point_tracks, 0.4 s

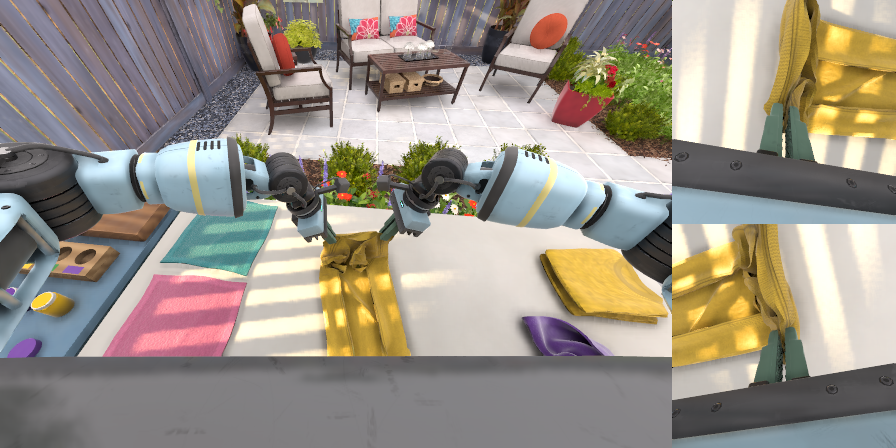R 123 24 572, -37 59 72, -6 -79 61, 5. L -13 33 568, 38 56 73, 4 78 -62, 6. Base. Head 0 52. Camera 1361, 0 -62 -78
0: (414.1, 201.3, 0.486)
1: (385.2, 236.9, 0.564)
2: (383.3, 228.6, 0.580)
10: (307.2, 206.3, 0.480)
11: (329.9, 240.3, 0.560)
12: (329.6, 231.9, 0.576)
base: (0.000, 0.000, 0.000)
head: (-0.001, 0.899)

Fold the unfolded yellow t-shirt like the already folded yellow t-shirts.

0: (426.2, 202.8, 0.431)
1: (392.4, 242.1, 0.509)
2: (390.0, 232.8, 0.525)
10: (304.4, 209.6, 0.423)
11: (330.1, 247.0, 0.503)
12: (329.8, 237.6, 0.519)
head: (0.001, 0.898)
